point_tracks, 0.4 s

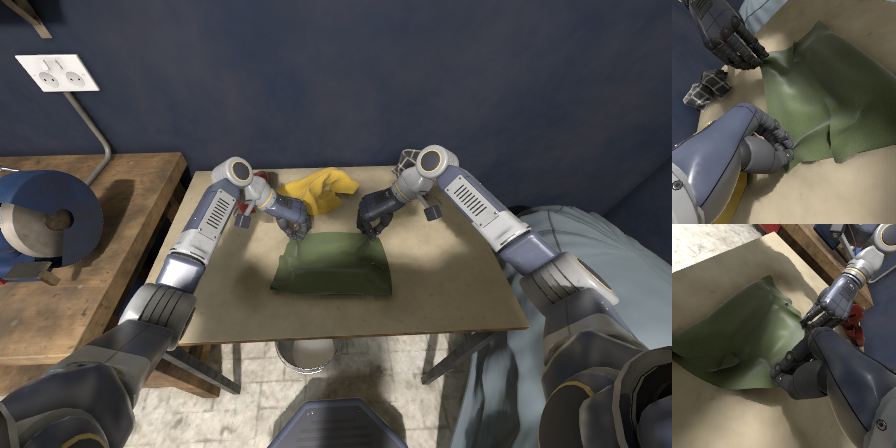R 92 26 691, -2 65 76, -100 4 -6, 0, tips 15 44 123, 25 44 124, 4 50 127, -13 47 122, -27 49 109. L -110 33 736, 1 64 77, -100 5 -3, 0, tips 15 -42 124, 21 -56 125, 4 -56 126, -13 -49 122, -27 -51 109. Base. Head -3 50. Camera 1402, 0 -64 -77
0: (377.0, 200.1, 0.599)
1: (374.3, 233.0, 0.691)
2: (366.6, 233.3, 0.690)
3: (0.015, 0.044, 0.123)
4: (0.025, 0.044, 0.124)
5: (0.004, 0.050, 0.127)
6: (-0.013, 0.047, 0.122)
7: (-0.027, 0.049, 0.109)
10: (288.9, 204.8, 0.644)
11: (291.4, 235.2, 0.736)
12: (298.7, 234.8, 0.736)
13: (0.015, -0.042, 0.124)
14: (0.021, -0.056, 0.125)
15: (0.004, -0.056, 0.126)
16: (-0.013, -0.049, 0.122)
17: (-0.027, -0.051, 0.109)
base: (0.000, 0.000, 0.000)
head: (-0.054, 0.872)

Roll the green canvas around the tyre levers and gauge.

0: (377.2, 200.0, 0.599)
1: (374.5, 232.9, 0.692)
2: (366.8, 233.2, 0.690)
3: (0.018, 0.060, 0.116)
4: (0.020, 0.036, 0.120)
5: (0.004, 0.042, 0.122)
6: (-0.013, 0.048, 0.122)
10: (287.2, 203.9, 0.636)
11: (289.6, 234.8, 0.728)
12: (297.1, 234.5, 0.729)
13: (0.018, -0.063, 0.115)
14: (0.020, -0.045, 0.121)
15: (0.004, -0.047, 0.123)
16: (-0.013, -0.049, 0.121)
